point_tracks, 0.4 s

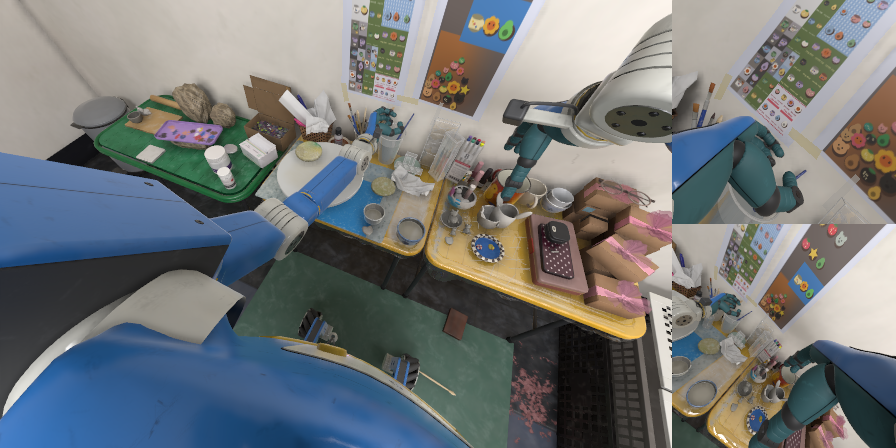R 286 -92 409, 0 53 85, 42 -77 48, 96, tips 15 -12 123, 21 106 124, 4 106 125. L 198 -324 778, 94 -25 25, 34 84 -42, 14, tips 17 -26 107, 17 -67 107, 7 -44 74. Base. Camera 664, 0 -53 -85
0: (568.4, 95.8, 0.307)
1: (507.2, 191.6, 0.382)
2: (513.0, 144.2, 0.437)
3: (0.015, -0.012, 0.123)
4: (0.021, 0.106, 0.124)
5: (0.004, 0.106, 0.125)
10: (363.8, 124.5, 0.749)
11: (401.4, 122.2, 0.771)
12: (396.5, 114.8, 0.785)
13: (0.017, -0.026, 0.107)
14: (0.017, -0.067, 0.107)
15: (0.007, -0.044, 0.074)
base: (0.000, 0.000, 0.000)

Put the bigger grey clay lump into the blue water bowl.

0: (568.4, 95.7, 0.307)
1: (507.1, 191.7, 0.381)
2: (513.0, 144.2, 0.437)
10: (353.0, 113.3, 0.698)
11: (393.2, 121.9, 0.723)
12: (390.3, 114.1, 0.739)
13: (0.017, -0.025, 0.107)
